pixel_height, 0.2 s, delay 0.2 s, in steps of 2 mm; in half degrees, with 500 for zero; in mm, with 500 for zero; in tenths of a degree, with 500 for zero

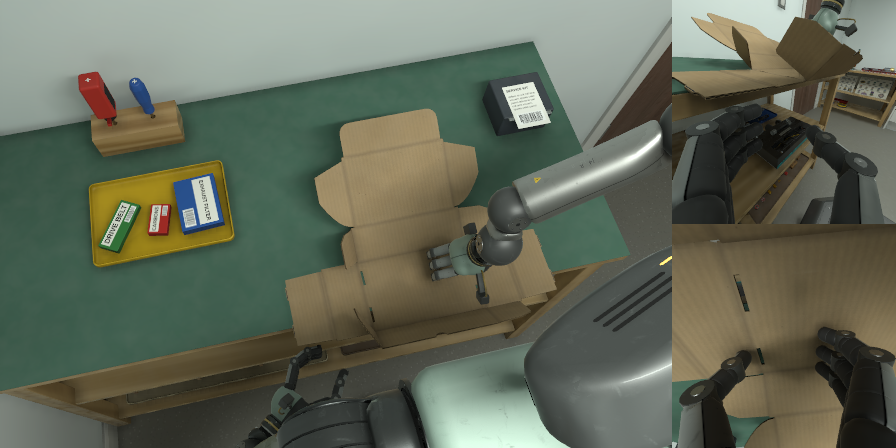R 254 1160 436, -11 97 22, -98 -6 -21, 75, tips 0 -48 145, 23 46 146, 0 45 147, -23 45 147. L -15 1224 233, 63 4 77, 77 0 -63, 50, tips 0 35 145, 23 -33 147, 0 -33 146, -23 -33 147. Base. Camera 2004, 0 91 41, 100 0 0

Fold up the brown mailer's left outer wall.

R455262418500500501499t500502501i500498501m500500500r500500500 L325346409501502503499t500500499i500500500m500500501r500500500 B500500500
